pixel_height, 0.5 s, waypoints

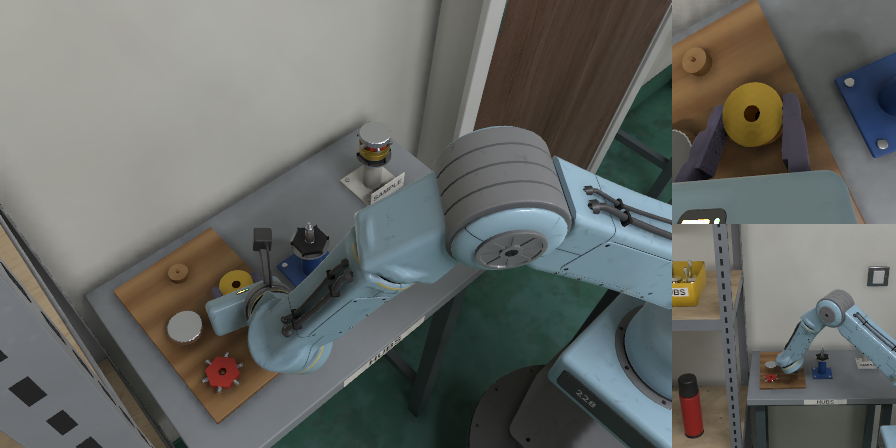R -123 767 462, -36 57 74, 90 1 43, 48. Camera 805, 0 80 59, 100 0 0

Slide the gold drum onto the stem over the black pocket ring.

R257262079500499500490
